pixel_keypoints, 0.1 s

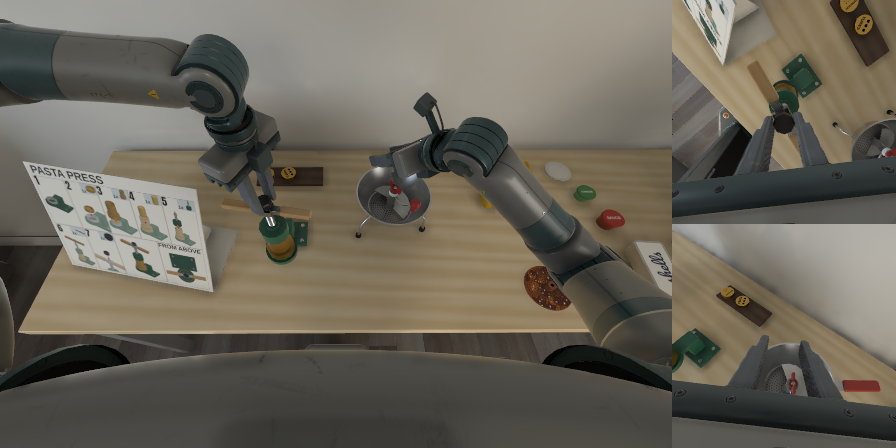R 114 -158 656, -35 -18 92, 87 -43 25, 46. L -145 -46 561, 0 50 87, 50 -75 43, 31. Base. Head 0 60. Camera 750, 0 -50 -87

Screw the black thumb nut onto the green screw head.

L410403504432456498421475509 B500500500 E500500
